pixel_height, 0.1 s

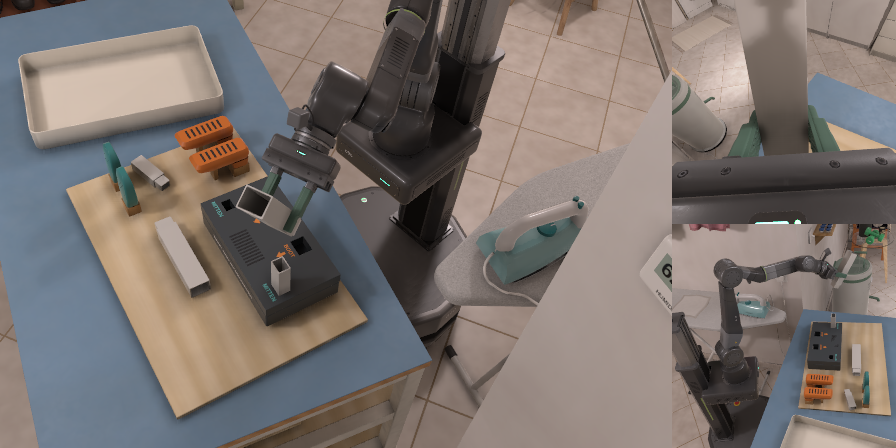R -42 882 671, -40 51 -76, -88 0 47, 43. Base. Camera 1278, 5 80 60, 100 -6 0

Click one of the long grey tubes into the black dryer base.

R290217391493507504490 B500500500
